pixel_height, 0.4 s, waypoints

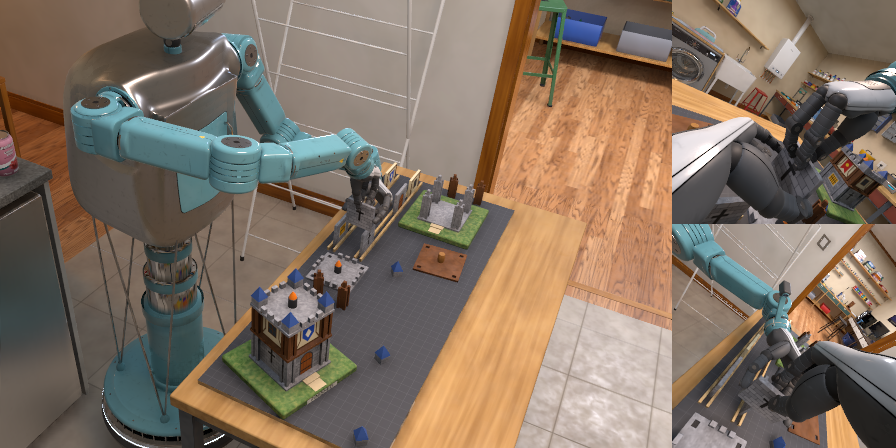R 129 882 1356, 0 100 -1, 56 1 83, 3, tips 15 37 125, 25 55 126, 6 56 125. L 130 911 1360, -55 17 -82, -83 0 56, 47, tips 15 -5 124, 15 -90 125, 6 -45 63. Base. Camera 1059, 4 57 82, 100 -7 0

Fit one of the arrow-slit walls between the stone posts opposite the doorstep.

R361203178500500500497t501512496i497491497m500496498 L361212148500500500502t500502500i500498500m500500500 B500500500
